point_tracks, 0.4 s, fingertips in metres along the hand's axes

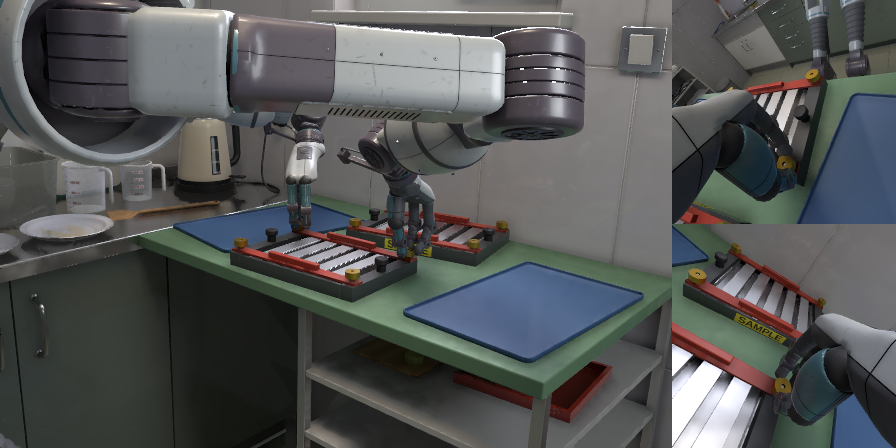R 142 45 1409, -3 96 27, 63 -19 75, 17, tips 21 40 152, 31 79 155, 6 75 153. L -82 -11 1581, -1 96 27, -1 -27 96, 17, tips 21 -39 153, 30 -78 155, 5 -76 154. Base. Camera 477, 2 -96 -27
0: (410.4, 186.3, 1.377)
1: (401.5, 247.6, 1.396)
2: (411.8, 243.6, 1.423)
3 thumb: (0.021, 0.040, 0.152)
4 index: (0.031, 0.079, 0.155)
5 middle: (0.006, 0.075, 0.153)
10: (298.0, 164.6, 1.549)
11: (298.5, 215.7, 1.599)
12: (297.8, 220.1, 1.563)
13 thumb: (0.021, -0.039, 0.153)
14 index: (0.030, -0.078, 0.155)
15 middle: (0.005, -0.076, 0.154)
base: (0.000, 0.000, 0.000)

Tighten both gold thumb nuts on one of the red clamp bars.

0: (409.4, 186.2, 1.378)
1: (400.9, 245.5, 1.409)
2: (411.5, 245.3, 1.412)
3 thumb: (0.025, 0.059, 0.146)
4 index: (0.029, 0.063, 0.150)
5 middle: (0.006, 0.072, 0.152)
10: (299.0, 165.1, 1.549)
11: (301.9, 217.5, 1.590)
12: (294.9, 219.3, 1.573)
13 thumb: (0.022, -0.055, 0.148)
14 index: (0.030, -0.066, 0.151)
15 middle: (0.006, -0.071, 0.152)
